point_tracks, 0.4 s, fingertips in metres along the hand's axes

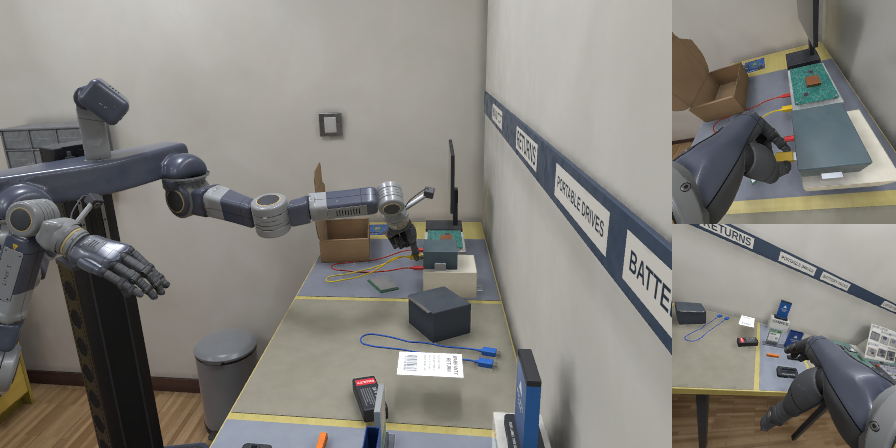R -361 121 1009, 48 79 38, 78 -19 -60, 96, tips 15 -12 123, 21 106 124, 4 106 125, -13 107 122, -28 104 102. L 227 83 1511, 43 87 25, 9 23 -97, 3, tips 8 -34 124, 16 -58 127, 7 -45 64, -10 -43 57, -22 -41 52. Base. Camera 656, -6 -95 -30
0: (101.2, 237.7, 0.963)
1: (125.6, 291.1, 1.043)
2: (160.7, 283.8, 0.974)
3 thumb: (0.015, -0.012, 0.123)
4 index: (0.021, 0.106, 0.124)
5 middle: (0.004, 0.106, 0.125)
6 ring: (-0.013, 0.107, 0.122)
7 little: (-0.028, 0.104, 0.102)
10: (398.9, 215.2, 1.481)
11: (416.9, 253.6, 1.500)
12: (415.0, 251.3, 1.522)
13 thumb: (0.008, -0.034, 0.124)
14 index: (0.016, -0.058, 0.127)
15 middle: (0.007, -0.045, 0.064)
16 ring: (-0.010, -0.043, 0.057)
17 little: (-0.022, -0.041, 0.052)
base: (0.000, 0.000, 0.000)

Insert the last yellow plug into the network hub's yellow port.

0: (101.4, 237.8, 0.963)
1: (125.8, 291.2, 1.043)
2: (160.9, 283.9, 0.974)
10: (400.1, 215.4, 1.479)
11: (417.9, 253.7, 1.500)
12: (416.1, 251.6, 1.519)
13 thumb: (0.011, -0.048, 0.120)
14 index: (0.019, -0.041, 0.121)
15 middle: (0.007, -0.045, 0.063)
